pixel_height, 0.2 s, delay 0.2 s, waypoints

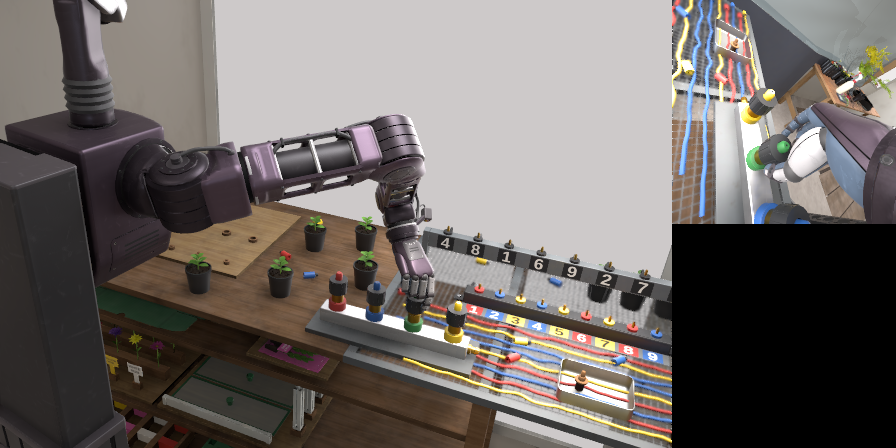R 189 655 991, 0 100 0, 43 0 -90, 28, tips 12 11 105, 13 67 105, 6 37 62, -9 34 55, -18 33 50. Base. Camera 773, 2 45 89, 100 -5 0

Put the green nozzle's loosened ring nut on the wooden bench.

R415296118500499500493t500505500i500495500m500499500r500500498l500500500 B500500500
